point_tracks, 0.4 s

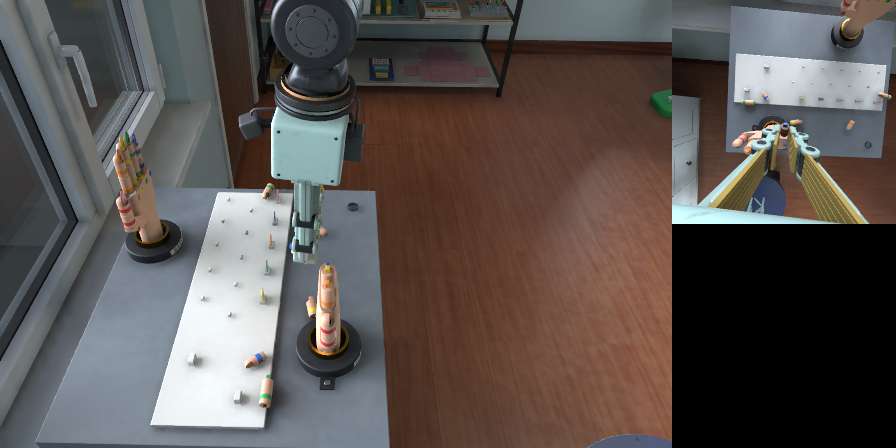R -42 28 774, -8 71 70, 10 -69 71, 14. Base. Camera 1544, 1 -74 -67
0: (309.2, 179.1, 0.690)
1: (304.1, 251.2, 0.762)
2: (307.3, 234.2, 0.786)
base: (0.000, 0.000, 0.000)

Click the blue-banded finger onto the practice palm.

0: (357.4, 172.1, 0.685)
1: (322.3, 236.4, 0.757)
2: (322.9, 226.3, 0.771)
